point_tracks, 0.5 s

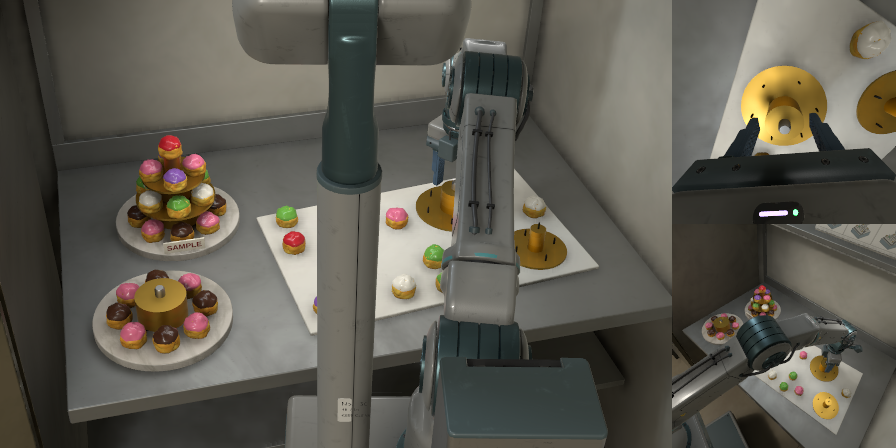R 217 -70 1755, 0 80 60, 76 39 -51, 67. Camera 1068, 1 -79 -61
0: (460.4, 127.6, 1.683)
1: (435.3, 175.6, 1.777)
2: (475.1, 193.6, 1.733)

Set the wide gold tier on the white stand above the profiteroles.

0: (459.1, 138.8, 1.696)
1: (434.3, 185.9, 1.791)
2: (473.7, 204.1, 1.746)
